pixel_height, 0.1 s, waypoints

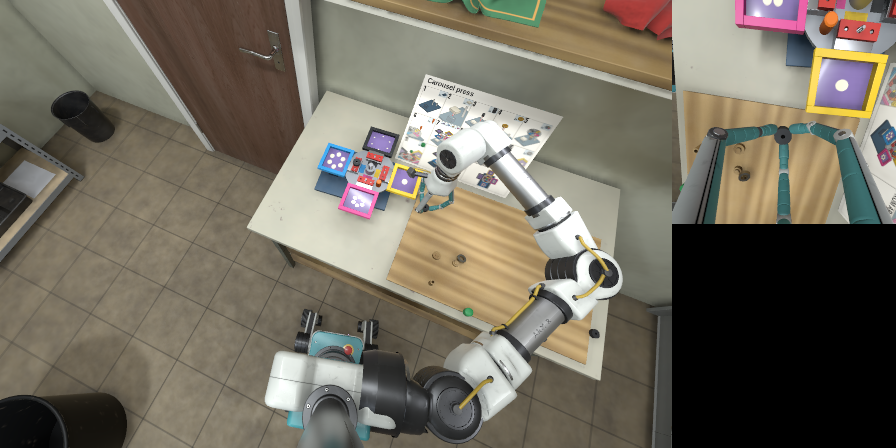R 276 847 384, 1 100 -1, 70 0 71, 20, tips 0 -17 198, 14 7 199, -15 8 199. Base. Camera 958, -1 93 36, 100 1 0

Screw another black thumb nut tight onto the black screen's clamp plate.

R395172126501418501486t500510497i485491494m514491495 B500500500
